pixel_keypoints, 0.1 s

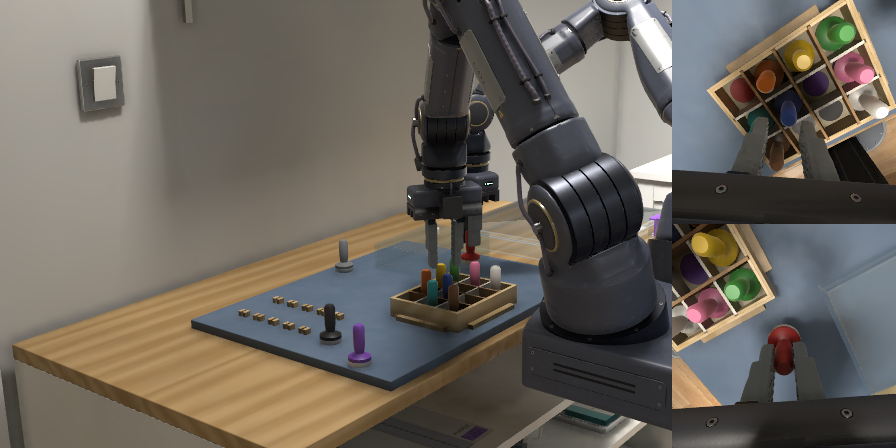R 235 23 1742, 4 97 25, -43 -21 88, 16. L 174 56 1597, 3 97 26, 98 -8 19, 28. Base. Camera 575, -4 -97 -25

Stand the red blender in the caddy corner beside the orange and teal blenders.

R622393480627499482618494479 L581441484597550483567553485
